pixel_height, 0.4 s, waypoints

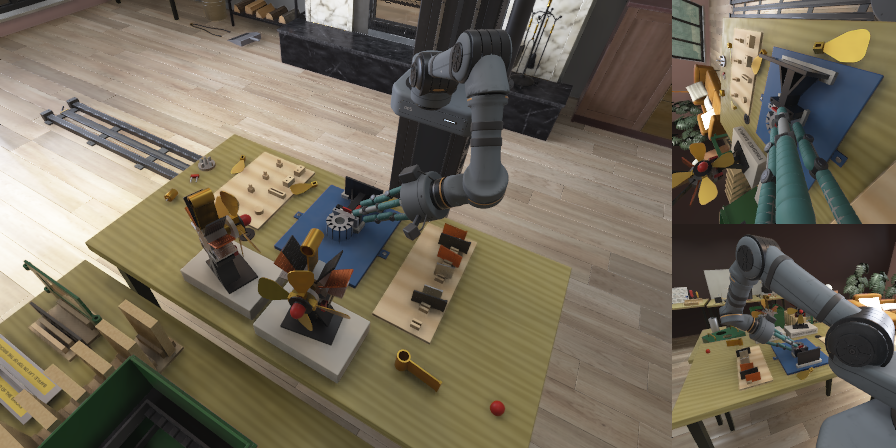R 76 667 671, -70 62 37, 69 44 57, 28. Base. Camera 745, 1 73 69, 100 -1 0

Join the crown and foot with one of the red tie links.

R363212073497499496489
